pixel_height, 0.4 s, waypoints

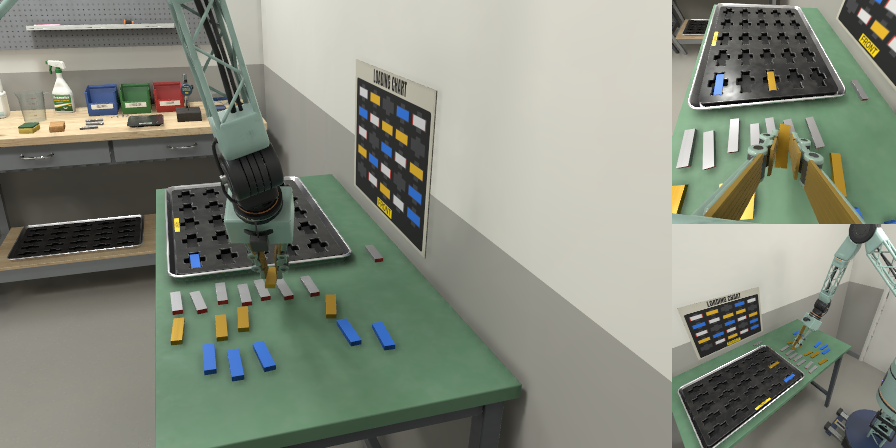R -138 567 1097, 0 83 56, 100 0 -1, 21. Base. Camera 651, 0 39 92, 100 0 0

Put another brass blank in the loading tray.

R252238084502493500489 B500500500
